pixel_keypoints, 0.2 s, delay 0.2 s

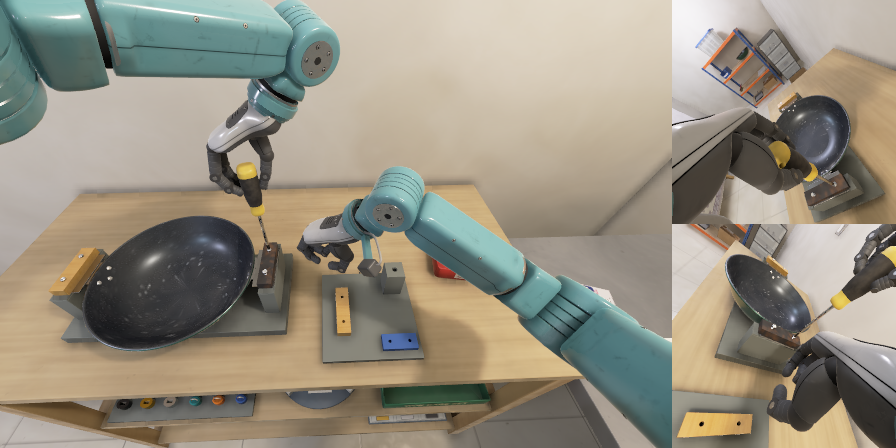R -21 80 528, 0 70 72, -90 -31 31, 6, tips 17 32 106, 18 63 108, 6 43 75. L -143 -66 451, 0 70 71, 98 -14 13, 23, tips 15 -26 124, 25 -64 126, 7 -63 126. Base. Head -3 46. Camera 576, 0 -70 -72

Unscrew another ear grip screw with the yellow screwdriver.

R486495499493563501483557498t500499500i500500500m500500500 L393327499419441478409431519t503479494i497513496m499509496
